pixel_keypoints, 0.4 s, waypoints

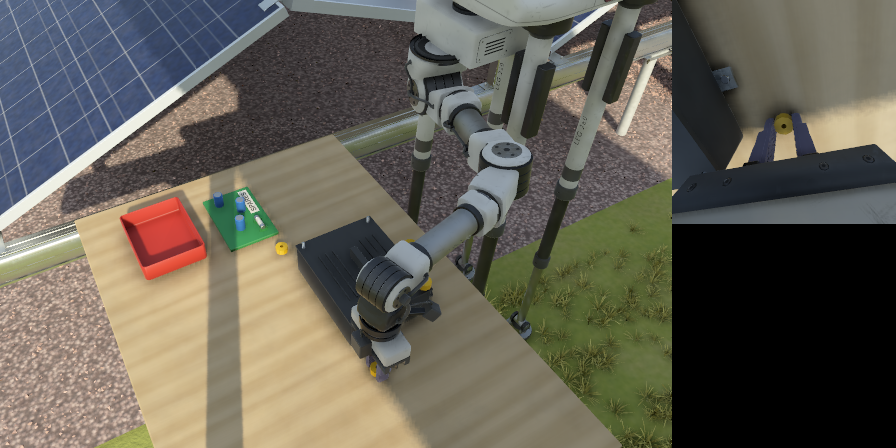R 71 246 1026, 0 71 70, 46 62 -63, 23. Base. Camera 914, 0 -71 -70

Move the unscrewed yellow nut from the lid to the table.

R543650500532692504548731495 B500500500
